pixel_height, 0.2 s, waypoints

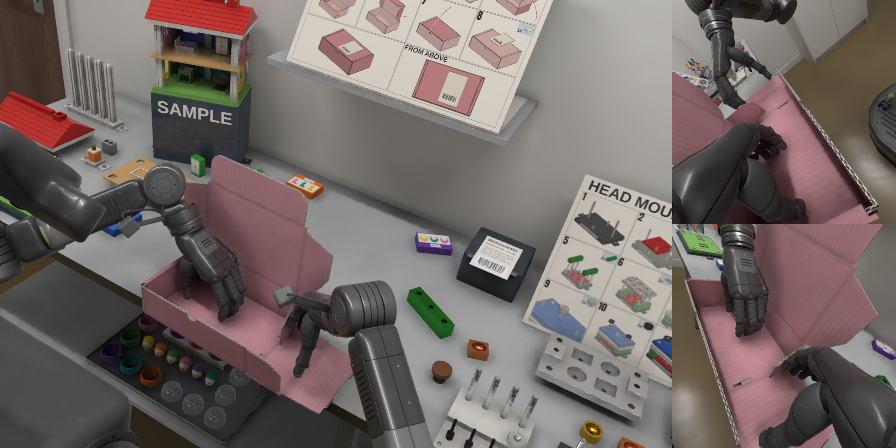R 34 745 705, -26 97 -2, -10 -1 99, 85, tips 15 -3 124, 20 97 125, 4 97 125, -13 98 121, -28 98 106. L -132 776 813, 0 100 -3, -85 1 52, 69, tips 14 -5 125, 21 -89 125, 4 -89 125, -12 -90 122, -27 -90 109. Base. Camera 793, 7 58 81, 99 -13 0

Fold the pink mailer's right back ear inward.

R270328047506523495499t500501500i501499500m500499500r500499500l500500500 L204305012499500502502t500500500i500500500m499496502r500500500l500498500 B500501500
